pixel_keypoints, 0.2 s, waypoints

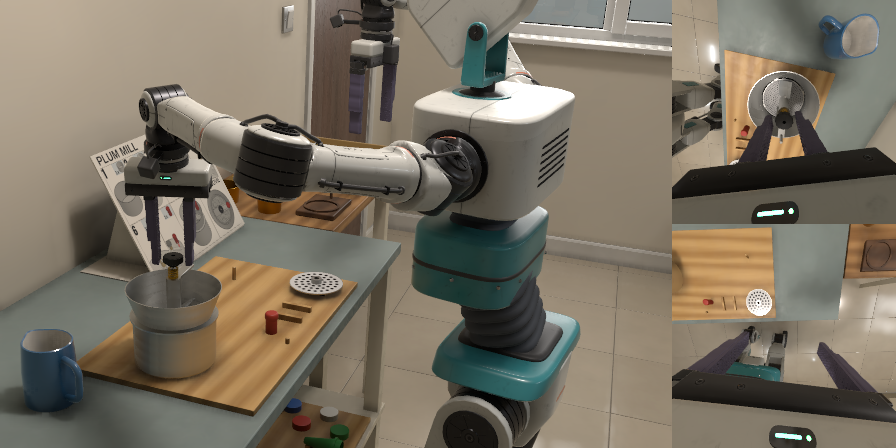R 72 -211 1694, -5 94 34, 48 -28 83, 128. L -268 52 1362, -4 89 46, -100 -4 -2, 42. Base. Camera 738, 5 -94 -34

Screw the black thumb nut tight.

R538258500 L336443511331546499344545502 B500500500
